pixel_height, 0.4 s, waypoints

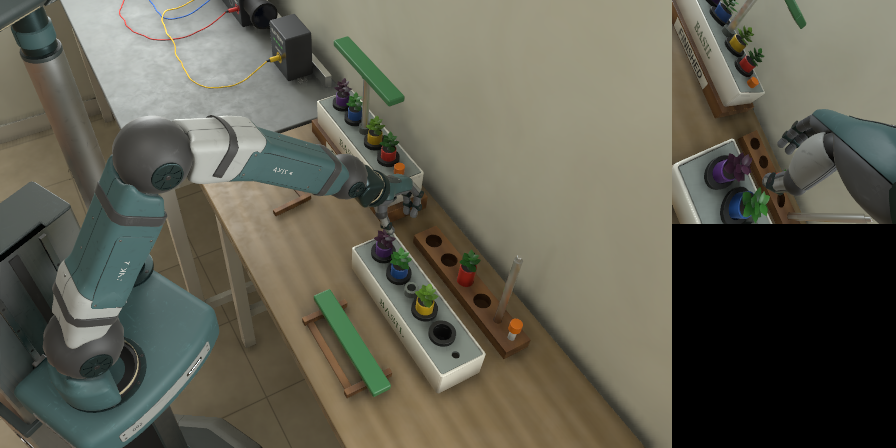R 127 969 840, 22 97 -9, 67 -8 74, 43, tips 15 18 125, 21 76 125, 4 76 125. Base. Camera 1154, 0 76 65, 100 0 0

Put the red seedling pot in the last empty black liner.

R438225185528546517502t500498500i500500500m500502500 B500500500
